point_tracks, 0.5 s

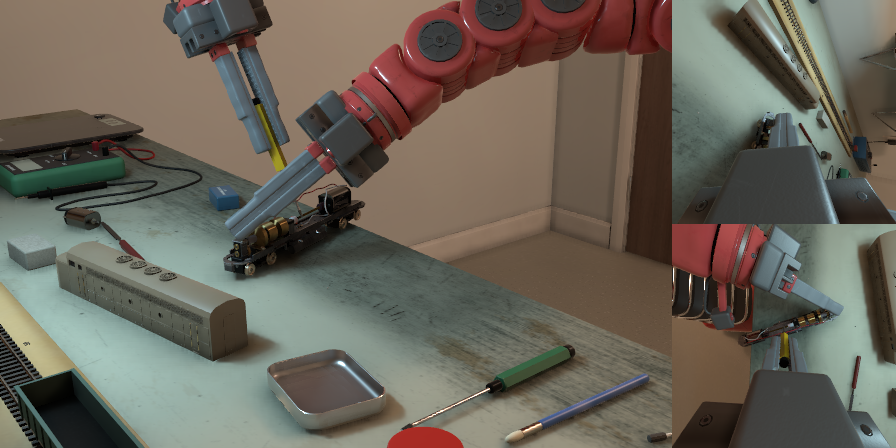R -65 -85 823, 37 92 9, -81 37 -45, 10. L -84 0 752, -76 65 -7, -64 -76 -14, 0. Camera 1140, -3 -95 -32
0: (220.7, 19.4, 0.812)
1: (281.1, 131.1, 0.829)
2: (255.0, 141.0, 0.816)
10: (343.0, 136.9, 0.761)
11: (233.4, 214.7, 0.751)
12: (248.1, 231.8, 0.754)

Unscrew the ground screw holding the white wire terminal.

0: (213.7, 18.9, 0.815)
1: (269.5, 131.8, 0.831)
2: (251.6, 138.6, 0.822)
10: (342.7, 138.2, 0.761)
11: (233.4, 216.5, 0.751)
12: (248.1, 233.5, 0.754)
